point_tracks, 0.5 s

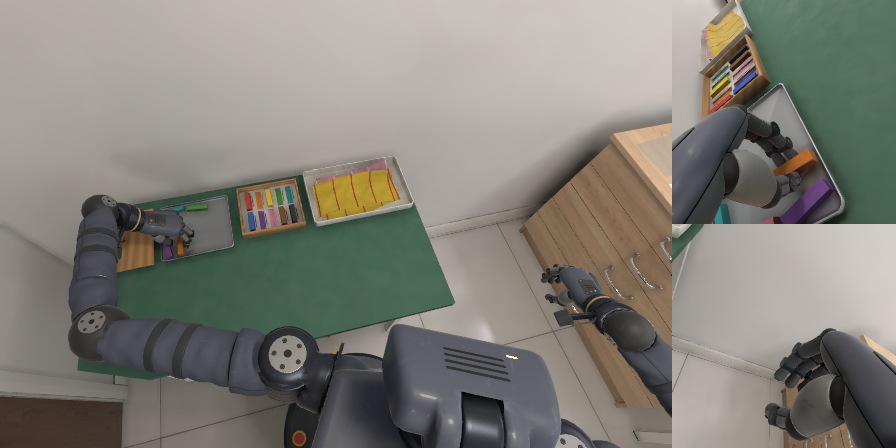R 523 158 859, -2 32 95, 6 -95 32, 25, tips 15 27 125, 21 67 125, 4 67 125, -12 67 121, -28 69 109. L -435 55 972, -4 47 88, -97 20 -15, 10, tips 15 -35 124, 24 -60 125, 7 -60 126, -9 -40 58, -21 -41 52. Base. Camera 924, 3 -47 -88
0: (581.7, 279.3, 0.745)
1: (549.2, 296.5, 0.852)
2: (546.7, 278.2, 0.866)
3: (0.015, 0.027, 0.125)
4: (0.021, 0.067, 0.125)
5: (0.004, 0.067, 0.125)
6: (-0.012, 0.067, 0.121)
7: (-0.028, 0.069, 0.109)
10: (161.4, 222.0, 0.867)
11: (173.1, 243.7, 0.970)
12: (184.1, 241.5, 0.975)
13: (0.015, -0.035, 0.124)
14: (0.024, -0.060, 0.125)
15: (0.007, -0.060, 0.126)
16: (-0.009, -0.040, 0.058)
17: (-0.021, -0.041, 0.052)
base: (0.000, 0.000, 0.000)

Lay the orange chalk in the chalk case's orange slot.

0: (581.8, 279.4, 0.745)
1: (549.2, 296.6, 0.852)
2: (546.7, 278.2, 0.866)
3: (0.015, 0.026, 0.124)
10: (171.7, 207.0, 0.851)
11: (184.3, 230.2, 0.955)
12: (191.8, 228.8, 0.958)
13: (0.016, -0.047, 0.121)
14: (0.023, -0.054, 0.124)
15: (0.006, -0.054, 0.123)
16: (-0.010, -0.041, 0.057)
